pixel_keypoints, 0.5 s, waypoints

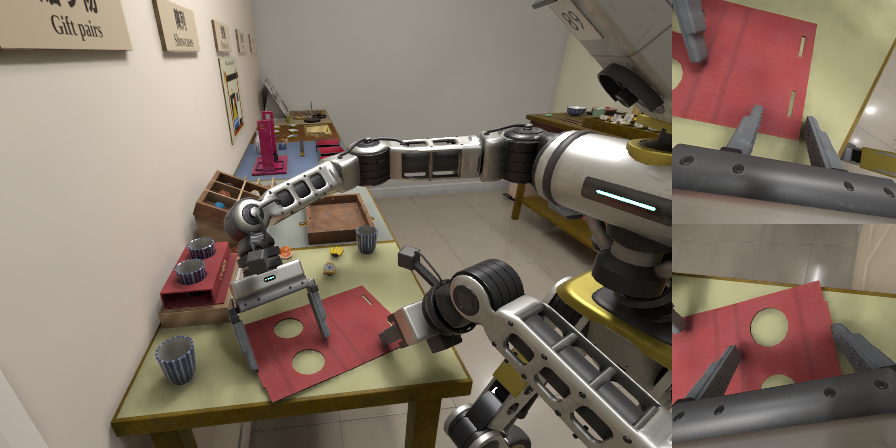R -72 188 553, 35 93 -11, -87 28 -40, 110. L 106 174 576, -31 47 83, 88 -19 44, 49. Base. Camera 1248, -3 -90 -44

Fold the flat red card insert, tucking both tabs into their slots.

R435502456490596444431631467 L602638510581656509545680506 B500500500
